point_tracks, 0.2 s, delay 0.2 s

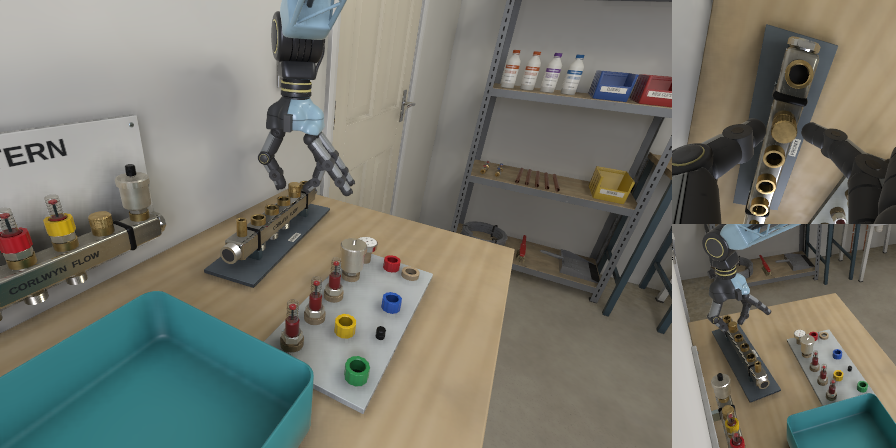R -90 -92 777, -7 89 46, 99 13 -11, 37, tips 0 -31 176, 30 117 164, 0 29 178, -30 118 162. Camera 378, 7 -89 -45
0: (294.5, 124.7, 0.722)
1: (280.9, 179.0, 0.780)
2: (306.4, 182.1, 0.774)
3: (0.000, -0.031, 0.176)
4: (0.030, 0.117, 0.164)
5: (0.000, 0.029, 0.178)
6: (-0.030, 0.118, 0.162)

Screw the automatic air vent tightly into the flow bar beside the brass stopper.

0: (303.7, 104.9, 0.674)
1: (283.8, 167.5, 0.712)
2: (319.7, 164.6, 0.744)
3: (0.000, -0.042, 0.176)
4: (0.030, 0.124, 0.158)
5: (0.000, 0.039, 0.178)
6: (-0.030, 0.124, 0.157)
